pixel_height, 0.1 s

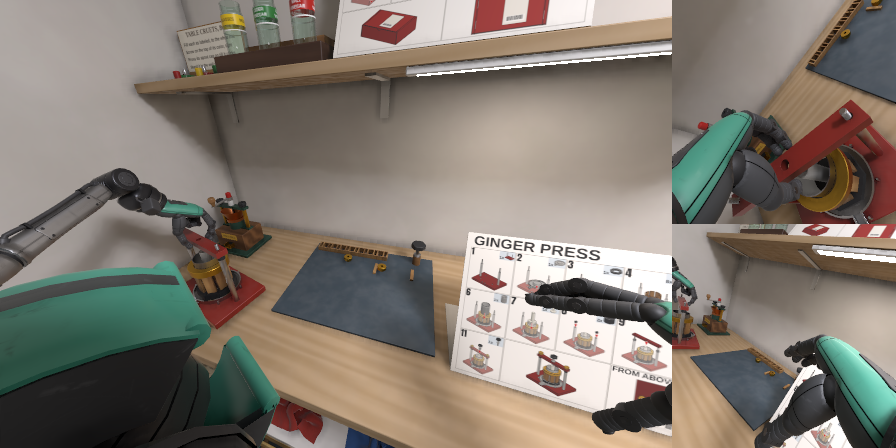R 243 256 147, -48 77 43, -12 -54 83, 96, tips 15 -12 123, 21 106 124, 4 106 125, -13 107 122, -28 104 102. L -402 321 530, -8 100 6, -59 0 -81, 39, tips 15 -20 124, 24 -73 126, 6 -74 126, -10 -41 61, -22 -39 55. Base. Head 46 26. Camera 527, -3 48 88, 100 5 0

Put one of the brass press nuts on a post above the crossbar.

R570352271 L198237210t499500500i501500500m501499500r501502503l501499503 E499500
